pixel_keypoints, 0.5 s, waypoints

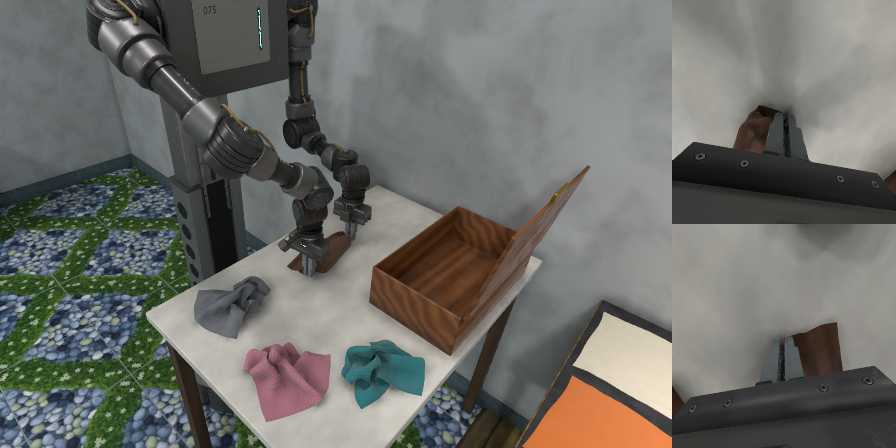R -76 133 1222, -4 82 57, -82 -36 45, 5. L 47 37 1368, -4 82 57, 82 35 -45, 4. Base. Camera 822, 4 -82 -57

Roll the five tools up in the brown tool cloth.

R475511494479565492470559495 L518463494518512496513510493 B500500501
